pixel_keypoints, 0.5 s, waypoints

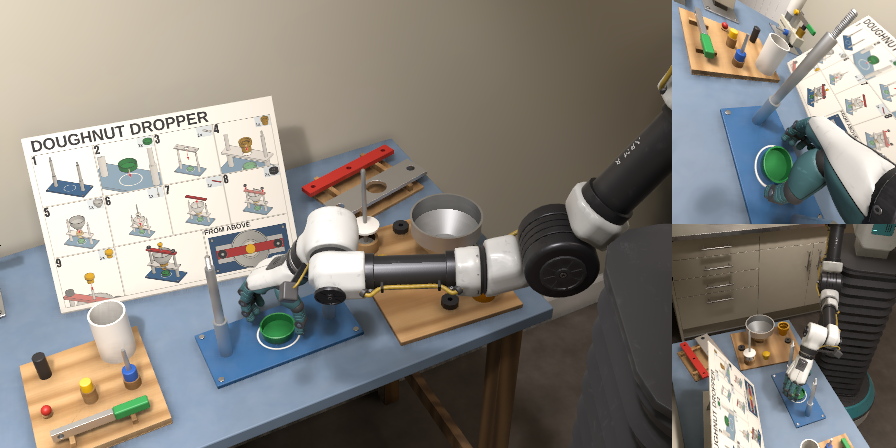R -97 153 1338, 5 77 63, -90 -23 36, 71, tips 15 4 124, 21 90 125, 4 90 126, -13 90 121, -28 92 108. Base. Camera 1000, -5 -77 -63

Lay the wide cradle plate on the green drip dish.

R437418492466528485423492500t500499500i500500500m500500500r500500500l500501500 B500500500
